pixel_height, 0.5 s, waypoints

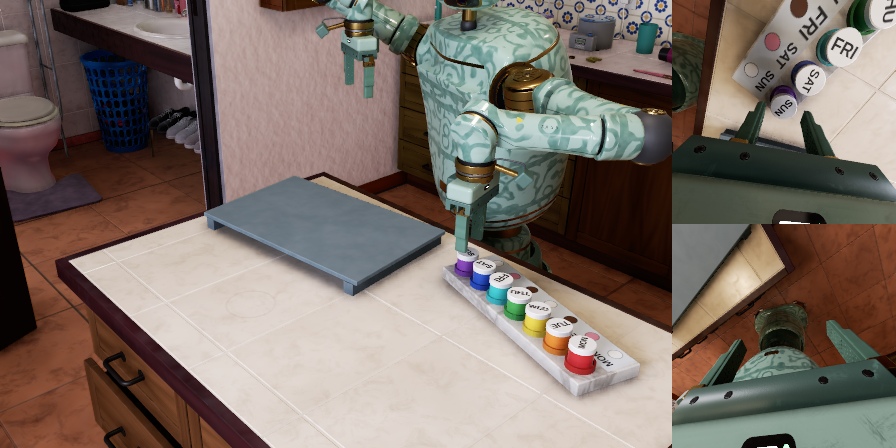R 49 477 1692, 0 100 0, -34 0 94, 110. L 233 608 1163, 0 100 0, -60 0 -80, 49. Base. Camera 701, 0 44 90, 100 1 0

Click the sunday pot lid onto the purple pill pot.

R358085224 L471209150500500500561 B500500500
